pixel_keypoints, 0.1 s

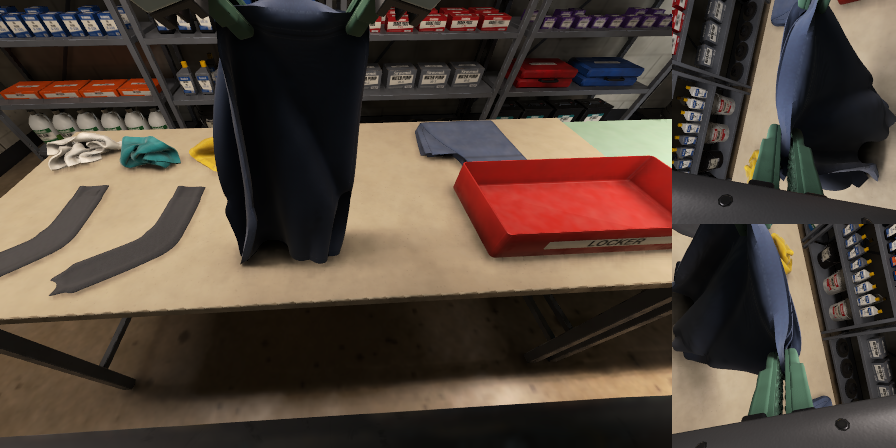R 25 -243 309, -39 0 92, -5 -100 -2, 5. L -111 -237 303, 31 -3 95, 4 100 2, 8. Base. Head -3 49. Camera 1339, 0 -66 -75

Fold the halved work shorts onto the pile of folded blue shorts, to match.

R611097549535217532534193532 L328097552422221533420192533
